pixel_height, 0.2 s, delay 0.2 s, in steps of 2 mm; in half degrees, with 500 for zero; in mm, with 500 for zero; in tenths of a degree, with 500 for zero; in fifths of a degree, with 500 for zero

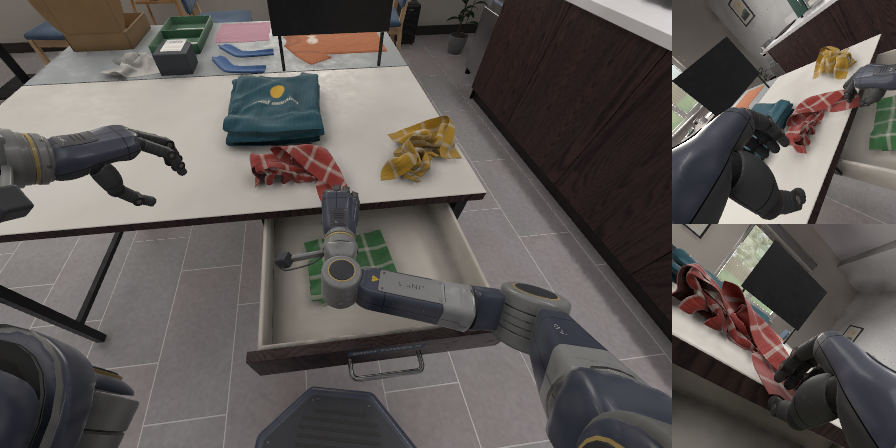R -8 493 436, 0 71 70, -1 -70 71, 16, tips 15 31 124, 21 63 125, 4 62 125, -13 62 122, -28 64 109. L -282 320 333, 21 94 27, -58 34 -74, 52, tips 15 -13 124, 21 -80 125, 4 -81 125, -13 -81 122, -28 -83 110. Base. Head 5 52. Camera 1302, 0 79 61, 100 0 0

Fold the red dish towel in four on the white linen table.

R331200411500500500491t500505499i500496499m500497500r500495500l500495500 L162182491500500500501t500500500i500500500m500500500r500500500l500500500 B500500500
